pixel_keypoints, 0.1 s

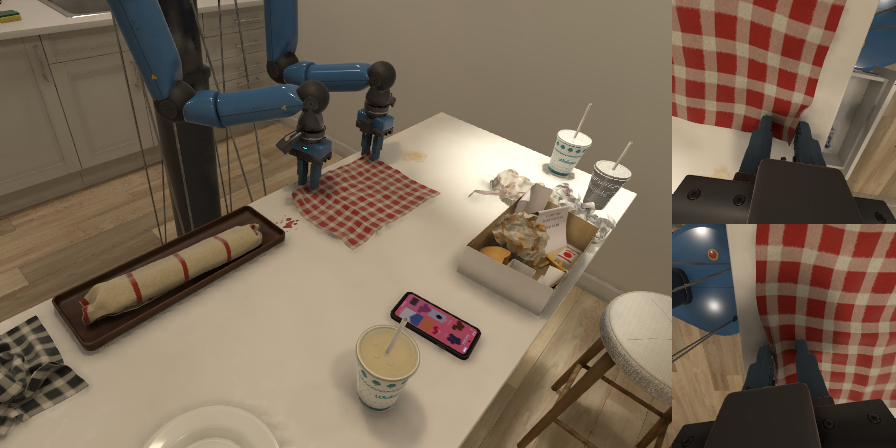R -69 -108 1108, -8 78 62, 85 38 -37, 26. L 100 -204 1255, -8 79 61, -73 -46 51, 26. Base. Camera 1560, 9 -77 -63

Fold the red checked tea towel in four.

R475361489464421491481432488 L540326491526380494541390490 B500500500
